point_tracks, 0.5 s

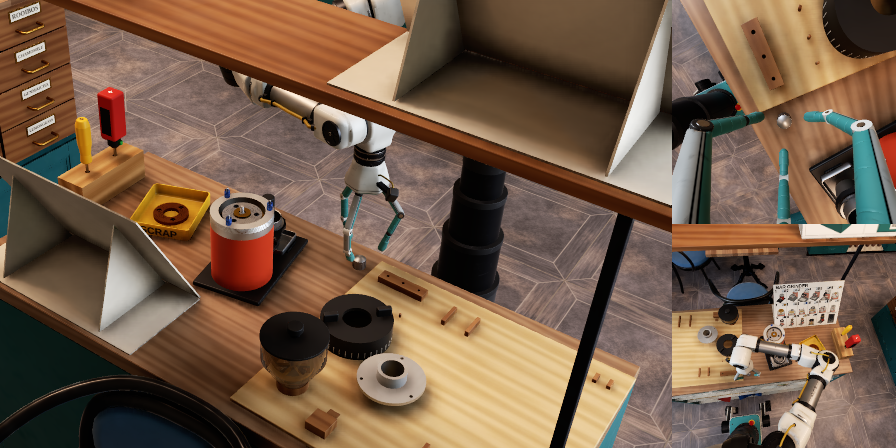R 49 43 1836, -6 81 58, -100 -3 -7, 69, tips 0 -41 200, 35 21 199, -36 20 200. Base. Camera 1991, 6 -81 -58
0: (364.6, 194.6, 1.767)
1: (381.9, 245.0, 1.839)
2: (337.5, 243.9, 1.833)
3: (0.000, -0.041, 0.200)
4: (0.035, 0.021, 0.199)
5: (-0.036, 0.020, 0.200)
base: (0.000, 0.000, 0.000)

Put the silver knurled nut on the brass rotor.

0: (362.9, 209.9, 1.787)
1: (371.0, 258.9, 1.858)
2: (345.4, 258.3, 1.855)
3: (0.000, -0.028, 0.199)
4: (0.024, 0.014, 0.199)
5: (-0.024, 0.014, 0.199)
